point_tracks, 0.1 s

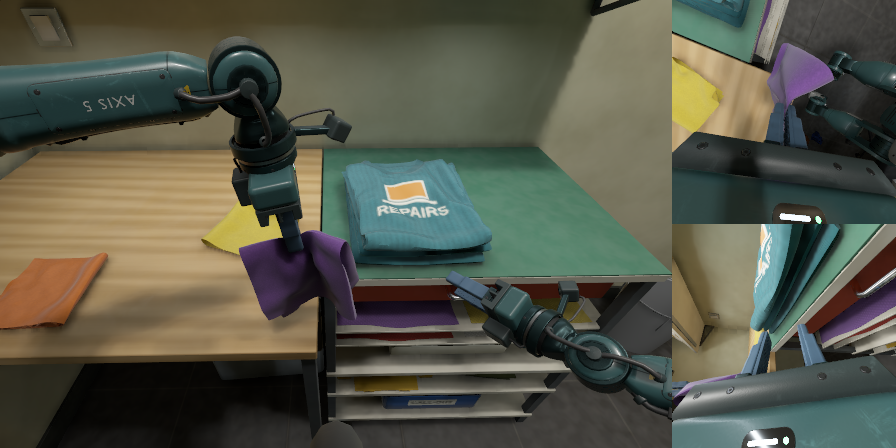R 215 108 574, -53 -31 79, 53 60 60, 38. L -57 21 441, 14 76 64, 17 62 -77, 4. Base. Head 0 40. Camera 1297, 0 -77 -64
0: (526.6, 322.6, 0.480)
1: (453.1, 276.5, 0.557)
2: (463.4, 292.8, 0.592)
10: (268.5, 159.5, 0.365)
11: (293.3, 244.3, 0.432)
12: (292.1, 232.7, 0.450)
base: (0.000, 0.000, 0.000)
head: (0.001, 0.698)

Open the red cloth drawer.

0: (528.8, 339.5, 0.503)
1: (472.1, 284.1, 0.594)
2: (476.1, 307.0, 0.621)
10: (268.4, 159.5, 0.365)
11: (293.3, 243.8, 0.433)
12: (292.1, 233.1, 0.449)
head: (0.000, 0.696)
